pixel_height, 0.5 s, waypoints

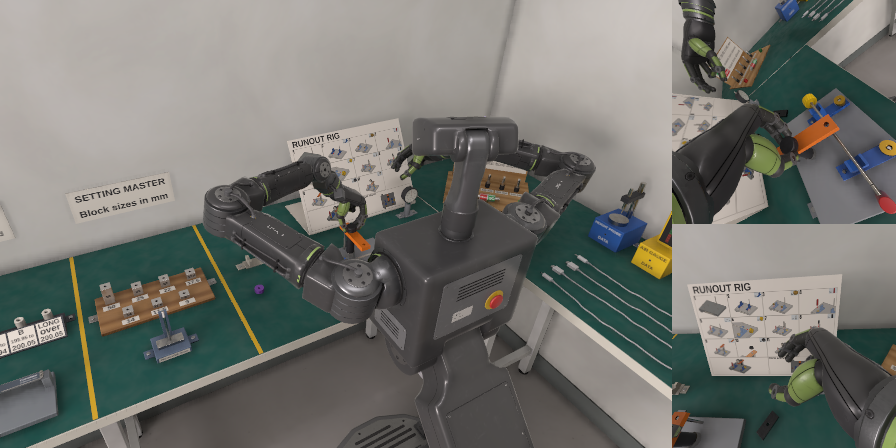R 212 679 1277, -63 76 -16, -24 0 97, 45, tips 15 17 124, 24 76 126, 6 76 126, -10 40 66, -21 39 60. L 59 756 1089, 0 100 0, -89 0 -45, 22, tips 21 -28 124, 23 -67 125, 5 -64 125, -10 -41 58, -22 -41 52. Base. Camera 882, 1 57 82, 100 -2 0

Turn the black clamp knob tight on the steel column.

R399170203500500500501t500500500i500500500m500500500r500500500l500500500 L350224127500543500484t493473489i498515495m501512495r500497498l500500499 B500500500
